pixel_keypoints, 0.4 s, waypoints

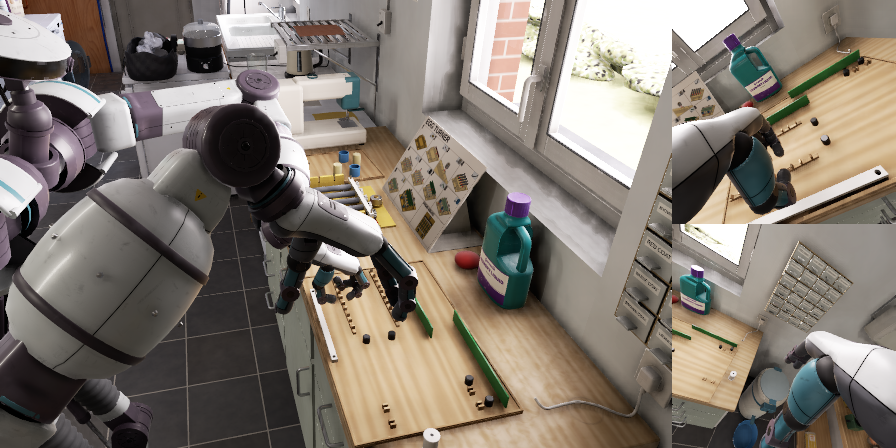R 7 97 692, -1 85 52, 100 -1 4, 119, tips 21 -14 152, 30 130 154, 6 130 155. L 13 185 1332, 2 86 51, -95 17 -24, 11, tips 24 -35 133, 26 -79 136, 8 -54 93. Base. Camera 922, 1 -85 -52

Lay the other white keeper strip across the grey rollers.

R506491500t500500500i500500500m500500500 L479565488475627490485624489t500498499i500502499m500500500 B500500500
